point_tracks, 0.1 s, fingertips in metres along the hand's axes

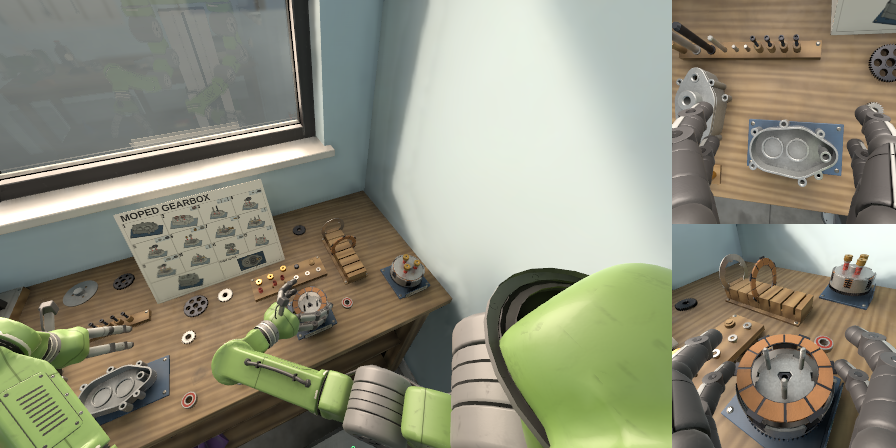R -76 214 736, 54 -28 79, 81 42 -40, 114, tips 18 -65 147, 18 65 147, -18 59 147, -18 -58 148. L -554 280 573, -29 41 86, 89 -20 40, 126, tips 18 74 147, 18 -74 147, -18 -74 147, -18 74 147. Base. Camera 772, 0 -70 -72
0: (278.4, 322.4, 0.641)
1: (290.9, 285.6, 0.764)
2: (327.2, 310.7, 0.709)
3 thumb: (0.018, -0.065, 0.147)
4 index: (0.018, 0.065, 0.147)
5 middle: (-0.018, 0.059, 0.147)
6 ring: (-0.018, -0.058, 0.148)
10: (50.1, 349.7, 0.469)
11: (125.7, 336.6, 0.602)
12: (41.2, 363.1, 0.543)
13 thumb: (0.018, 0.074, 0.147)
14 index: (0.018, -0.074, 0.147)
15 middle: (-0.018, -0.074, 0.147)
16 ring: (-0.018, 0.074, 0.147)
base: (0.000, 0.000, 0.000)

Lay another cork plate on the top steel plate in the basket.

0: (278.8, 323.6, 0.646)
1: (291.1, 287.2, 0.769)
2: (327.1, 312.0, 0.714)
4 index: (0.018, 0.065, 0.146)
5 middle: (-0.018, 0.053, 0.148)
6 ring: (-0.018, -0.053, 0.149)
10: (50.1, 349.8, 0.469)
11: (125.7, 336.7, 0.602)
12: (41.1, 363.1, 0.543)
